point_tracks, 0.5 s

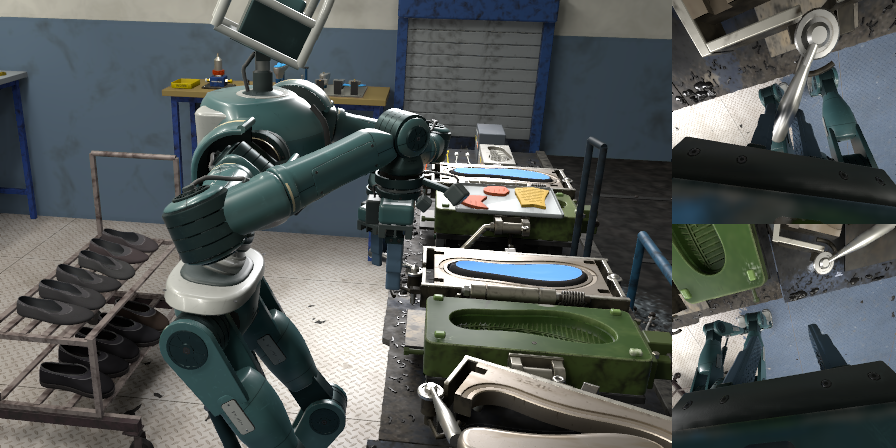R 87 70 1051, -2 94 35, -13 34 -93, 60. L 93 67 1446, -1 92 39, -62 30 -72, 22. Base. Camera 743, 2 -93 -36
0: (397.7, 193.4, 1.009)
1: (394.8, 259.9, 1.088)
2: (391.8, 281.7, 1.014)
10: (382.6, 201.0, 1.399)
11: (374.6, 259.4, 1.431)
12: (386.5, 252.5, 1.461)
base: (0.000, 0.000, 0.000)

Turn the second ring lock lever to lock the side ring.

0: (397.0, 194.8, 1.007)
1: (394.3, 261.1, 1.086)
2: (391.2, 283.3, 1.012)
10: (373.8, 207.1, 1.361)
11: (370.4, 266.0, 1.396)
12: (372.7, 262.0, 1.414)
